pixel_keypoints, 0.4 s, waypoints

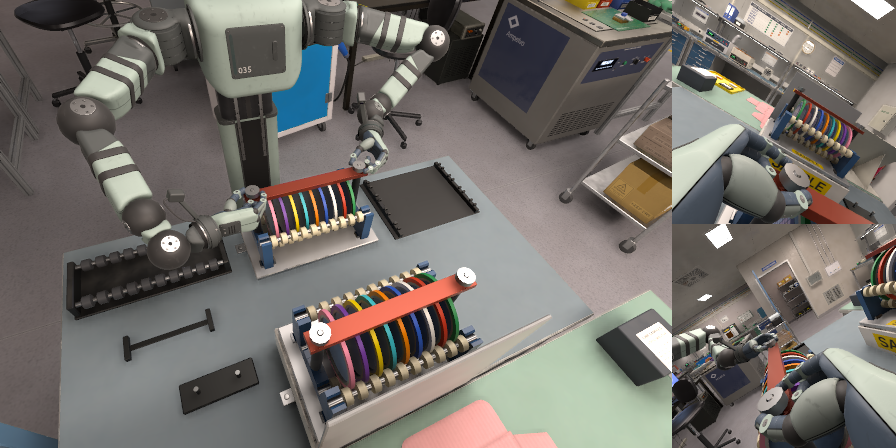R -175 -64 744, 13 -67 73, 99 17 -3, 17, tips 13 18 105, 12 58 106, 6 36 62, -8 33 56. L 57 -136 829, -63 65 -43, -78 -53 34, 17, tips 12 -18 105, 13 -58 105, 6 -37 62, -8 -34 55. Base. Camera 734, 9 -63 -77

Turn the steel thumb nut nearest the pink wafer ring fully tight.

R395511501412452500421454500t503531487i506468485m500500498r500500498 L553371499520410497526416503t503475492i504524491m500500498r500500498 B500500500
